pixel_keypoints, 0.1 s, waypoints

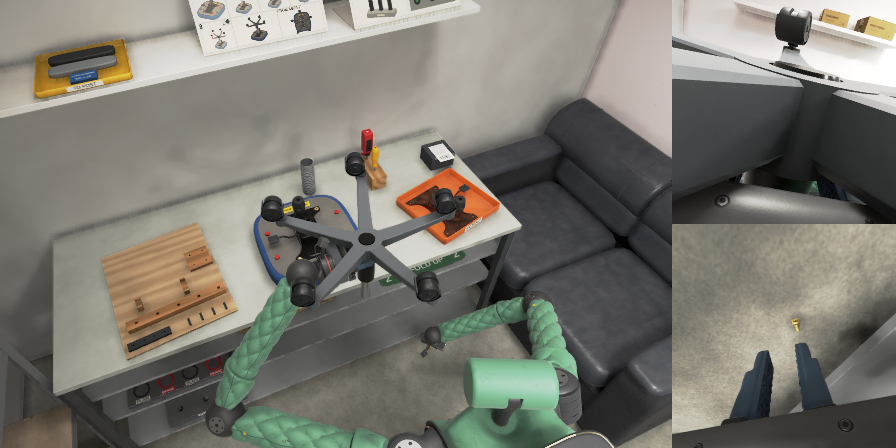R 488 607 2345, 17 44 88, -89 -32 33, 22. L 103 74 1306, 94 -31 16, 34 69 -64, 49. Base. Camera 2251, -3 -67 -74

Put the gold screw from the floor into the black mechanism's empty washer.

R593672524597681524590676524 L496558497541549500532526495 B500500500
